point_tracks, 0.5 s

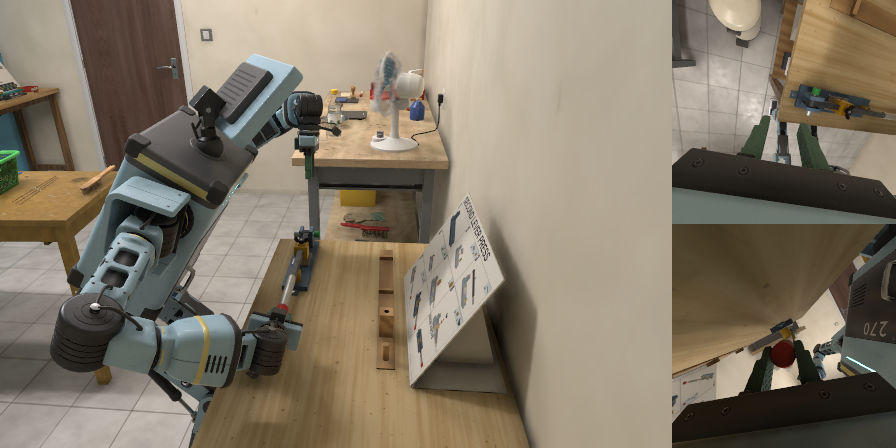R -129 213 1136, 1 -13 99, -97 -26 -3, 29. L -83 -157 1548, -1 97 25, -9 25 -96, 39. Base. Camera 732, -1 -90 -43
0: (272.0, 333.7, 1.017)
1: (289.2, 318.2, 1.136)
2: (268.7, 312.8, 1.135)
10: (308.4, 134.5, 1.517)
11: (307.4, 174.6, 1.519)
12: (310.0, 171.8, 1.576)
base: (0.000, 0.000, 0.000)

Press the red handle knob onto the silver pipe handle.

0: (271.8, 334.3, 1.016)
1: (292.3, 319.4, 1.136)
2: (264.2, 312.2, 1.134)
10: (308.4, 134.5, 1.517)
11: (307.3, 174.6, 1.519)
12: (310.0, 171.7, 1.576)
